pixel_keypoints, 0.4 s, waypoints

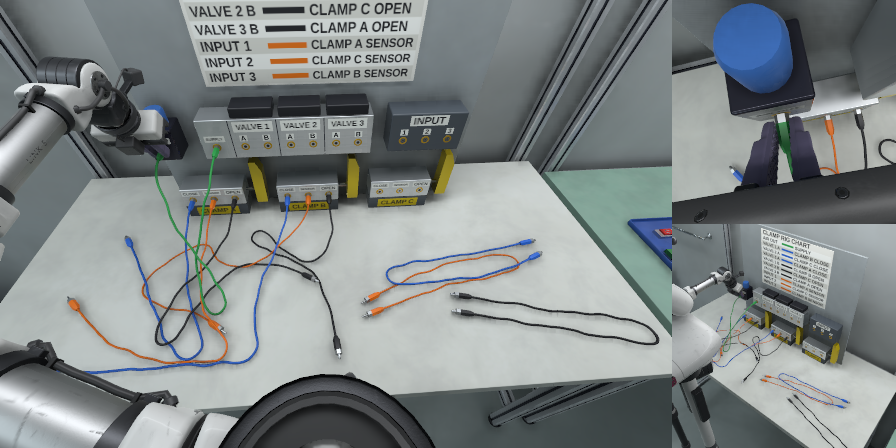R -382 -157 653, -4 20 98, 100 -5 5, 13. Base. Head -4 48. Camera 604, 0 -67 -74

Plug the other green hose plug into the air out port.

R288347497312392497335391498 B500500500
